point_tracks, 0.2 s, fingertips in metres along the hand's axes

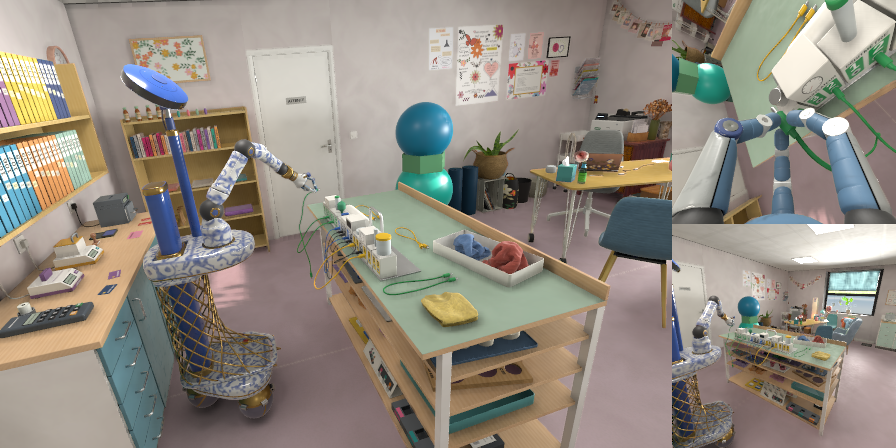R -132 -211 2203, 73 43 53, -47 88 -7, 11, tips 0 -13 145, 13 5 145, -14 5 145. Base. Camera 1660, -8 -93 -36
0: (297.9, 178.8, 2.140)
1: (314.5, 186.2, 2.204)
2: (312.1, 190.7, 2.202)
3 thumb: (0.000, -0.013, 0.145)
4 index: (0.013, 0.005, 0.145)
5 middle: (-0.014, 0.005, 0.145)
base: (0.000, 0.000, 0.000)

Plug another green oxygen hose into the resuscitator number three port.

0: (299.7, 187.1, 2.169)
1: (316.2, 195.9, 2.221)
2: (314.6, 198.7, 2.220)
3 thumb: (-0.001, -0.012, 0.145)
4 index: (0.004, 0.003, 0.141)
5 middle: (-0.005, 0.003, 0.141)
